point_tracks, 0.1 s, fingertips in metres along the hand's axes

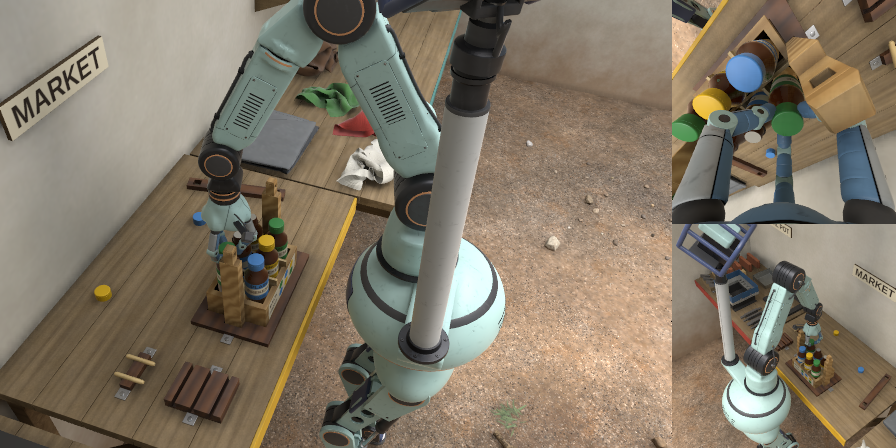R -225 52 1158, -8 71 70, -99 0 -12, 27, tips 0 -18 146, 21 13 146, -19 11 145. Base. Camera 1041, 8 -72 -69
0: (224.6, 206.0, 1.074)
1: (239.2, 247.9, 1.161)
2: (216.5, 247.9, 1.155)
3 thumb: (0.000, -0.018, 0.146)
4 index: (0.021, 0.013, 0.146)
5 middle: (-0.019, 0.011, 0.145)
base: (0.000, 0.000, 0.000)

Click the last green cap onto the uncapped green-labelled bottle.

0: (224.9, 207.2, 1.076)
1: (235.7, 248.9, 1.162)
2: (220.4, 248.9, 1.158)
3 thumb: (0.000, 0.005, 0.133)
4 index: (-0.007, -0.004, 0.127)
5 middle: (0.008, -0.005, 0.127)
